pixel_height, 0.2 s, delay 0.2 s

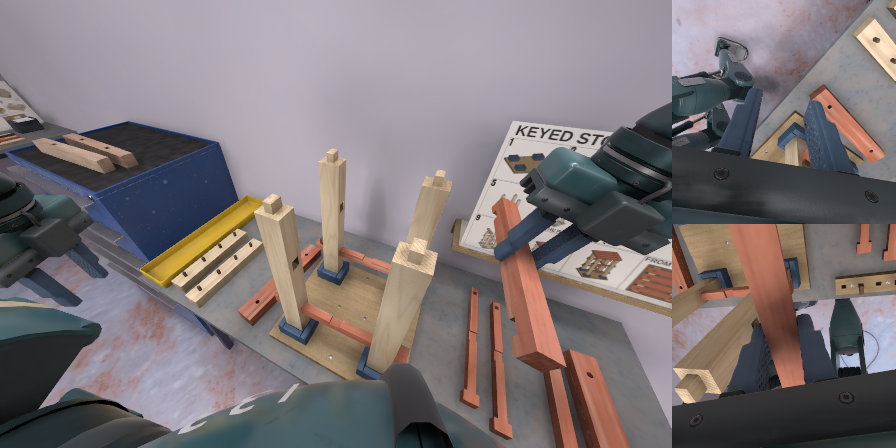R 229 215 188, -25 96 8, 88 27 -40, 24. L -371 280 192, -1 100 0, 2 1 100, 37. Base. Head 15 41. Camera 631, 0 65 76, 100 0 0

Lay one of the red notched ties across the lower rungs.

R467202482502499507476 E500500
